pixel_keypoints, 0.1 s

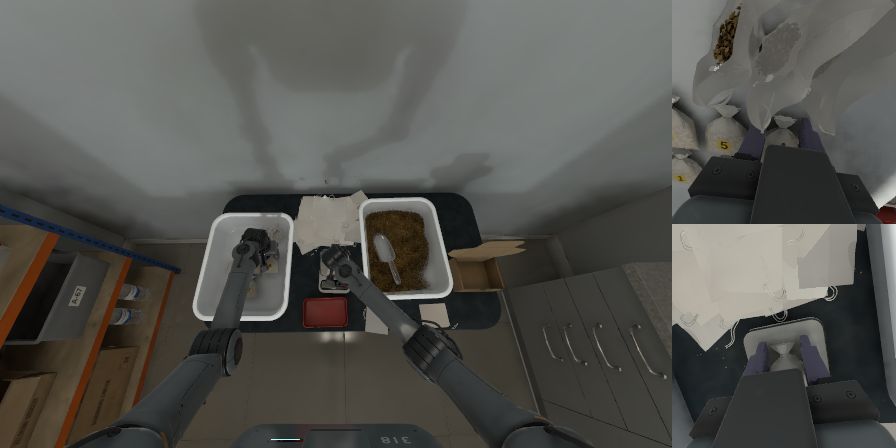R -2 131 942, 1 10 99, 100 4 -1, 45. L -280 136 970, 0 41 91, 100 -4 2, 45. Base. Head 0 66. Camera 961, 0 -41 -91

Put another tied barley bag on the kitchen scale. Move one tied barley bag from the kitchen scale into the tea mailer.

R498547502491544502506545502 L427532502442545502427546502 E501500
